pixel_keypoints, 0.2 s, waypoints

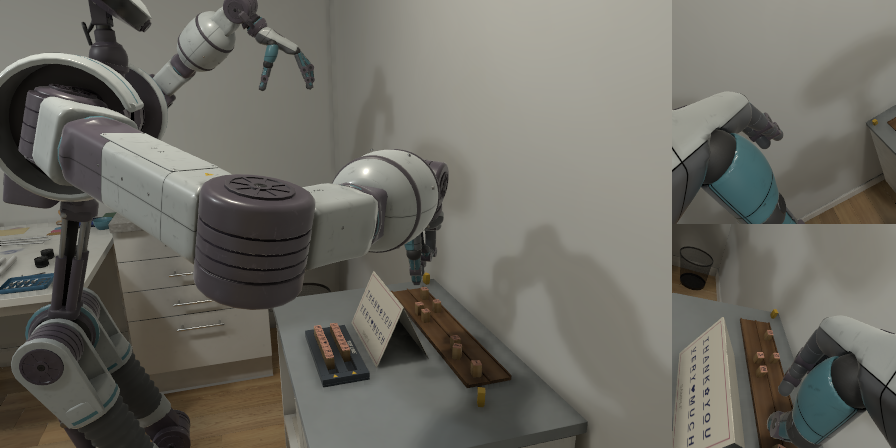R 177 101 1051, 3 95 30, 36 -29 89, 11, tips 22 36 153, 23 80 155, 9 54 93. L -151 -425 1501, 3 96 29, -97 10 -20, 119, tips 21 14 152, 30 -130 154, 6 -130 154. Base. Camera 619, -3 -95 -30

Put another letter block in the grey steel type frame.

R594491504589575504598567503t500500500i500500500m500500500 L447228500 B500500500
